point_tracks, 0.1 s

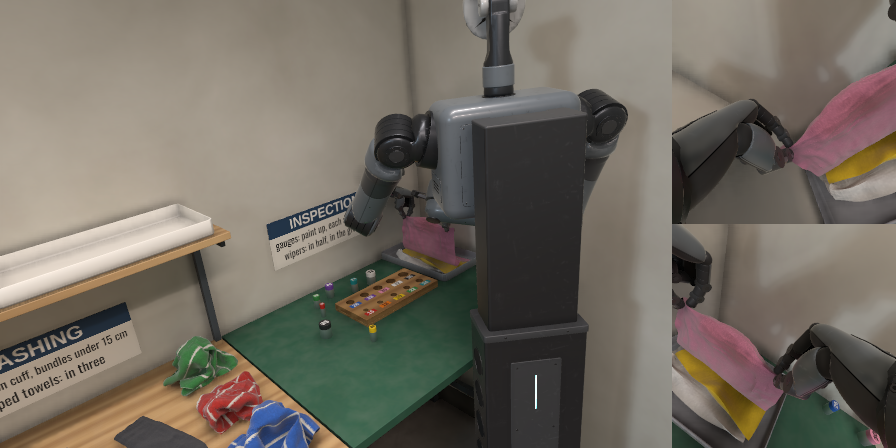R 380 7 1621, 7 82 56, 66 -46 60, 0, tips 17 35 123, 24 50 124, 6 45 63, -14 43 56. L 257 -36 1780, 15 84 52, -76 44 -48, 0, tips 17 -39 122, 24 -54 123, 6 -45 63, -14 -43 56. Base. Camera 770, -13 -93 -34
0: (449.9, 194.6, 1.553)
1: (446.1, 226.5, 1.615)
2: (449.2, 223.7, 1.627)
3: (0.017, 0.035, 0.123)
4: (0.024, 0.050, 0.124)
5: (0.006, 0.045, 0.063)
6: (-0.014, 0.043, 0.056)
10: (401.9, 184.8, 1.717)
11: (402.6, 214.5, 1.775)
12: (406.3, 212.2, 1.785)
13: (0.017, -0.039, 0.122)
14: (0.024, -0.054, 0.123)
15: (0.006, -0.045, 0.063)
16: (-0.014, -0.043, 0.056)
base: (0.000, 0.000, 0.000)

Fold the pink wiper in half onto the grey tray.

0: (447.4, 199.1, 1.549)
1: (443.6, 230.9, 1.610)
2: (446.7, 228.1, 1.622)
3: (0.018, 0.042, 0.121)
4: (0.024, 0.043, 0.122)
5: (0.006, 0.045, 0.064)
6: (-0.013, 0.042, 0.057)
10: (399.3, 188.8, 1.714)
11: (400.1, 218.4, 1.772)
12: (403.9, 216.1, 1.782)
13: (0.017, -0.041, 0.122)
14: (0.024, -0.052, 0.122)
16: (-0.013, -0.043, 0.056)
